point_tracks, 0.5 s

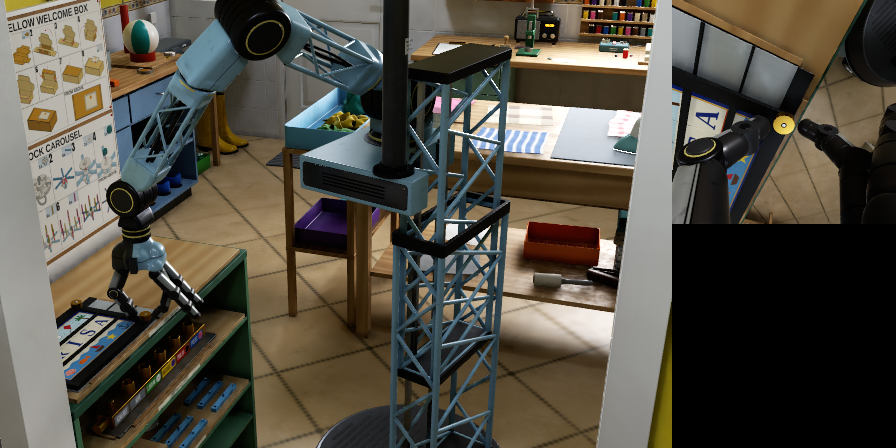R -427 190 1898, 0 92 40, 100 -1 2, 32, tips 0 -29 176, 30 115 165, 0 26 179, -30 115 165. Base. Camera 978, -1 -92 -40
0: (138.4, 260.0, 1.850)
1: (131.9, 308.6, 1.898)
2: (155.1, 308.3, 1.899)
3: (0.000, -0.029, 0.176)
4: (0.030, 0.115, 0.165)
5: (0.000, 0.026, 0.179)
6: (-0.030, 0.115, 0.165)
base: (0.000, 0.000, 0.000)

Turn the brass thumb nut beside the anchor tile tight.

0: (138.8, 259.6, 1.853)
1: (135.0, 312.8, 1.881)
2: (152.6, 303.6, 1.920)
4: (0.030, 0.124, 0.157)
6: (-0.030, 0.125, 0.157)
